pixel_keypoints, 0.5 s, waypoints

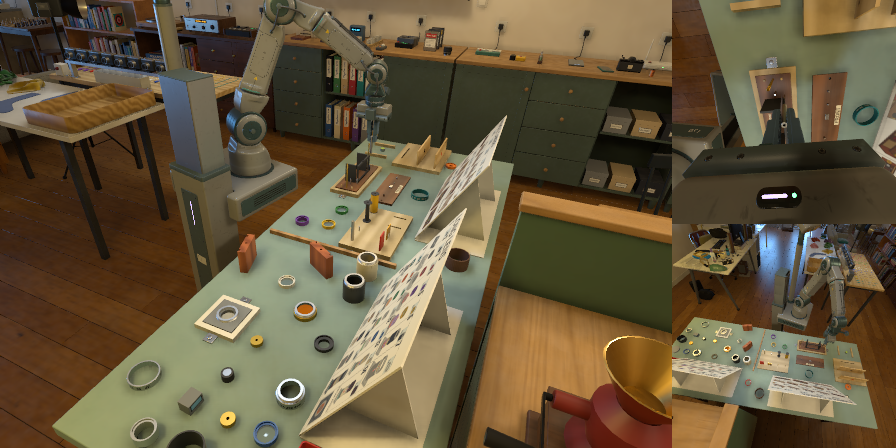R 128 -304 1466, -2 84 55, 91 24 -34, 8. Base. Camera 680, 2 -84 -54

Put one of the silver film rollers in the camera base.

R536338515532385513537387516 B500500500
